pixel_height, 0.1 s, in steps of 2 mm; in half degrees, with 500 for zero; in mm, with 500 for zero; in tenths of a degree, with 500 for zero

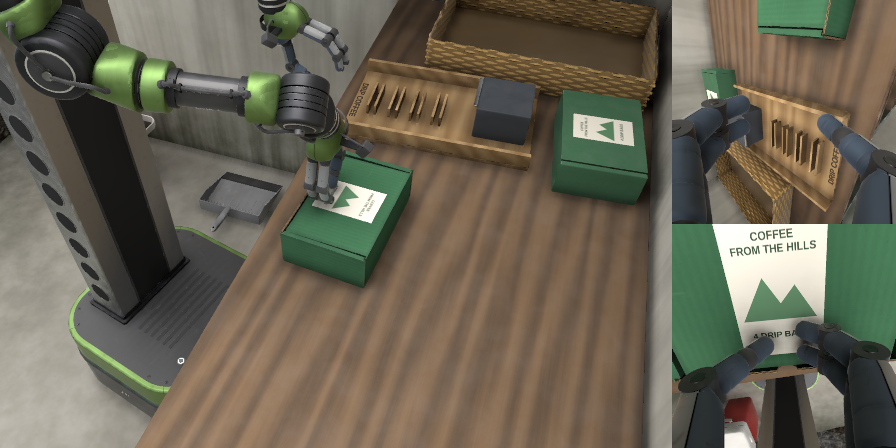R -17 778 791, 2 100 -4, -41 -3 -91, 19, tips 0 -17 145, 12 19 147, -12 18 147. L -21 673 999, 65 71 -29, -65 71 28, 59, tips 0 39 145, 12 -38 147, -12 -38 146. Base. Camera 1687, 0 74 67, 100 0 0

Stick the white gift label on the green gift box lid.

R327189452499500501507t500493503i500501500m500500500 L326069507500500500501t500500500i500500500m500500500 B500500500
